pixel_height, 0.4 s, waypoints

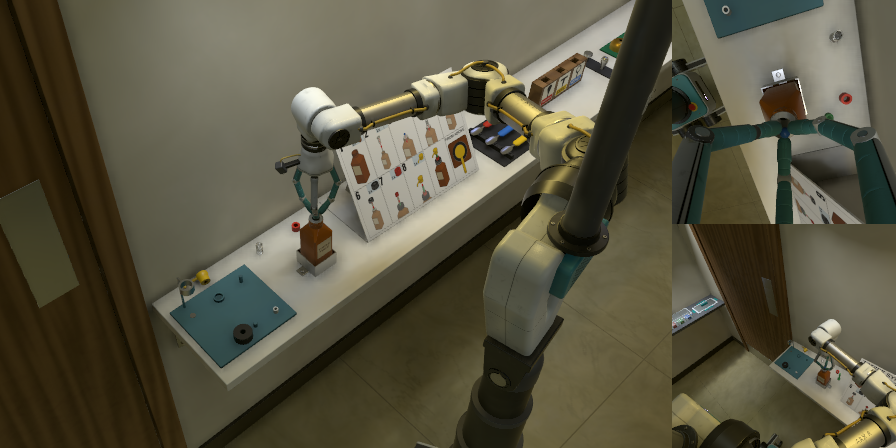R -33 1239 1199, 0 100 0, 5 0 100, 8, tips 0 -9 199, 9 6 199, -9 6 199. Base. Camera 1410, 1 73 68, 100 -1 0

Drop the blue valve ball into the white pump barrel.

R315212166501499501492t500505499i493497497m506496497 B500500500
